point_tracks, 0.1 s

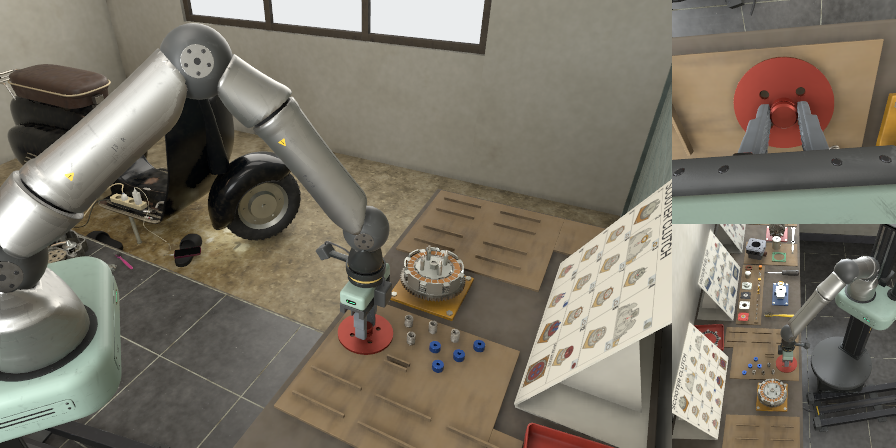R 56 193 966, 3 83 56, 48 -50 72, 27. Base. Camera 1506, -3 -83 -56
0: (364.8, 276.2, 0.899)
1: (358.9, 333.2, 0.949)
2: (369.9, 317.1, 0.983)
base: (0.000, 0.000, 0.000)

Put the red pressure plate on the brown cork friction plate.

0: (364.6, 265.1, 0.885)
1: (362.1, 318.8, 0.944)
2: (366.8, 312.0, 0.959)
